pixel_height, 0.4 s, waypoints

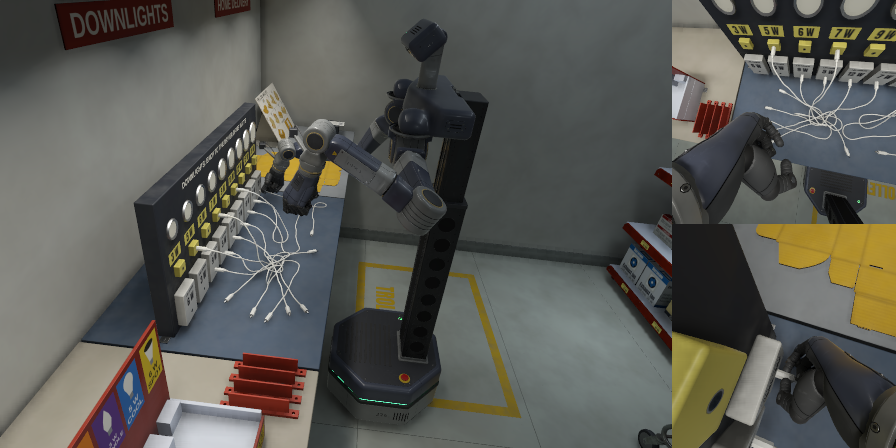R -254 813 1599, -48 76 -43, 8 53 85, 0, tips 15 38 104, 18 59 108, 6 45 62, -10 43 56, -22 42 51. L -42 550 1024, 31 82 48, 73 -53 42, 11, tips 17 -29 106, 17 -66 108, 6 -43 74, -10 -40 66, -22 -39 60. Base. Camera 850, 4 50 86, 100 -8 0

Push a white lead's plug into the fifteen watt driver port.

R260193037500500502501t502506497i502492497m500500500r500499500l500500500 L304206291500500500501t499500500i500500500m500500500r500500500l500500500 B500500500
